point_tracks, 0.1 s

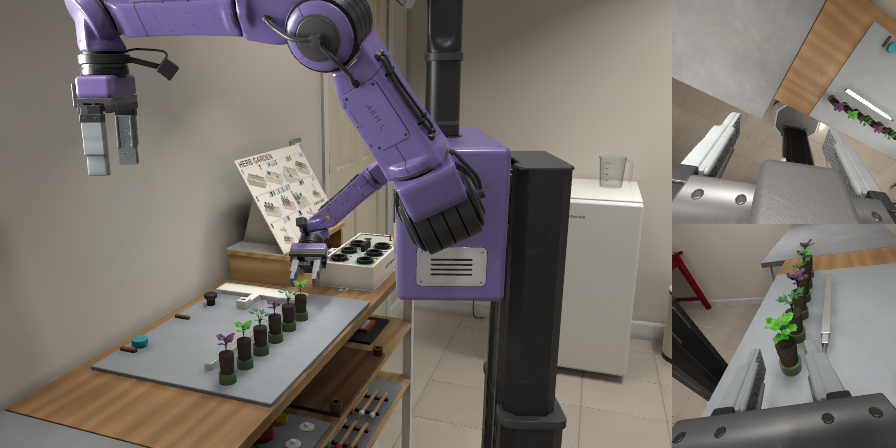R -81 141 1576, -10 59 -80, -99 -1 11, 44. L -324 -92 917, 1 97 24, 7 -24 97, 94. Base. Camera 613, -1 -97 -24
0: (308.9, 249.1, 1.673)
1: (315.3, 279.1, 1.573)
2: (290.1, 278.6, 1.580)
10: (105.3, 76.2, 0.888)
11: (128.8, 155.0, 0.972)
12: (96.4, 166.4, 0.862)
base: (0.000, 0.000, 0.000)

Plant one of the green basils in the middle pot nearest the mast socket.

0: (309.0, 250.6, 1.671)
1: (315.0, 280.6, 1.571)
2: (289.8, 280.0, 1.579)
10: (105.5, 76.1, 0.888)
11: (129.0, 154.9, 0.972)
12: (96.7, 166.3, 0.862)
